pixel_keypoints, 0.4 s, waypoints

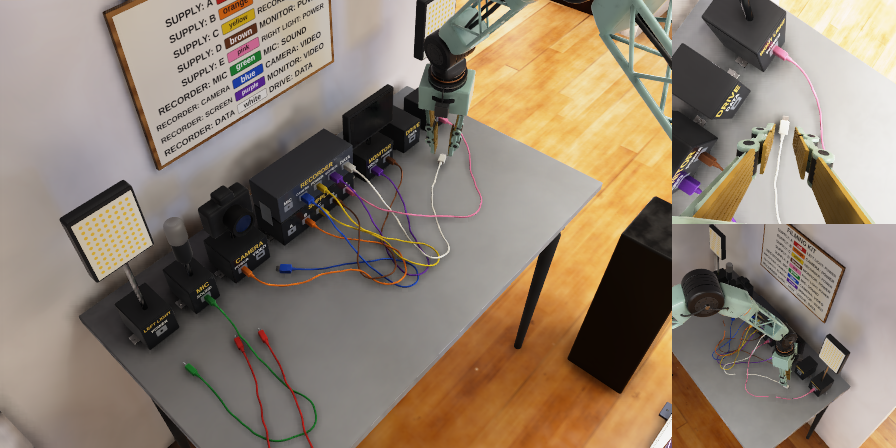R 281 -209 1662, 10 54 84, 95 20 -24, 33. Base. Camera 1168, -4 -67 -74

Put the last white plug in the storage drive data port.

R605353519594394518613400518 B500500500
